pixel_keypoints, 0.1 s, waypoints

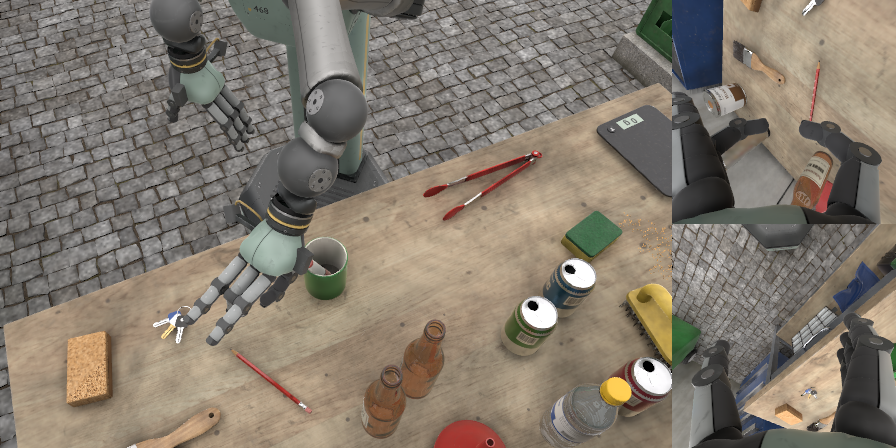R -238 -183 992, 0 55 83, 94 29 -19, 126, tips 0 -75 145, 23 74 147, 0 74 147, -23 74 147. L -120 123 767, -36 84 41, 54 -17 82, 32, tips 0 25 129, 23 -100 131, 0 -24 130, -23 -102 129. Camera 880, 0 -55 -83

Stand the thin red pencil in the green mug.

R358275500 L421545506420638510393657516t500500500i500497497m500499500r500500500
